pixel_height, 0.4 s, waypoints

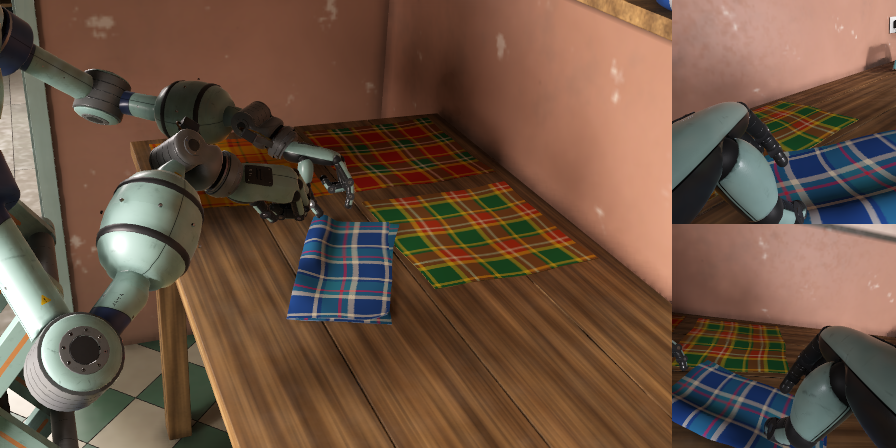R -50 599 1137, 22 86 46, 97 -25 0, 17, tips 15 25 124, 15 70 125, 6 43 74, -10 40 66. L 26 696 1354, 31 83 -45, -94 34 -2, 25, tips 16 -18 124, 16 -72 125, 7 -44 73, -11 -40 65. Camera 742, 2 48 88, 100 -4 0

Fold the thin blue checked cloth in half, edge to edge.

R286212143500500500501t500499500i500500500m500500500r500500500 L334211033500500500507t499503501i499493501m500500502r501500501
